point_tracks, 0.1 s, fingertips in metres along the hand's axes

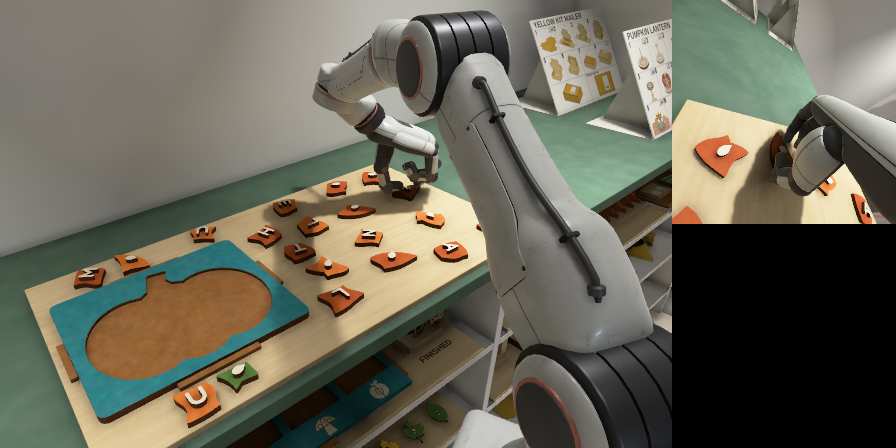R 160 -74 1092, 12 85 52, 96 -23 15, 9, tips 25 44 154, 25 89 157, 9 62 105, -14 57 94, -30 55 84. Base. Camera 1313, -3 -86 -50
0: (405.5, 137.9, 1.030)
1: (401.8, 190.8, 1.090)
2: (414.5, 187.8, 1.094)
3 thumb: (0.025, 0.044, 0.154)
4 index: (0.025, 0.089, 0.157)
5 middle: (0.009, 0.062, 0.105)
6 ring: (-0.014, 0.057, 0.094)
7 little: (-0.030, 0.055, 0.084)
base: (0.000, 0.000, 0.000)

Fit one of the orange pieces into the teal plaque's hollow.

0: (405.5, 137.6, 1.030)
1: (403.3, 190.1, 1.090)
2: (412.9, 187.9, 1.094)
3 thumb: (0.024, 0.049, 0.154)
4 index: (0.025, 0.084, 0.157)
6 ring: (-0.015, 0.057, 0.093)
